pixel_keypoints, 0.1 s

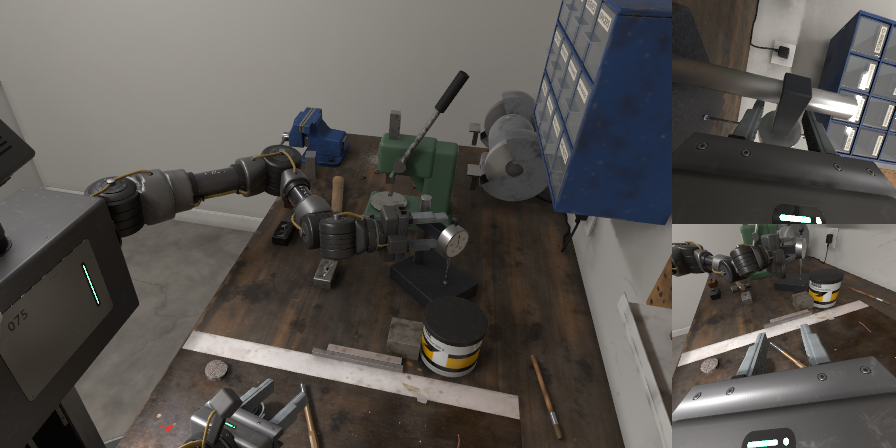R -75 241 670, 50 -23 83, 86 18 -47, 46. L 210 13 972, 99 -7 11, 1 -81 -58, 54. Camera 721, 0 -81 -58

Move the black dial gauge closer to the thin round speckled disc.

R386835499428743499465768499 L545513499605485499600528499
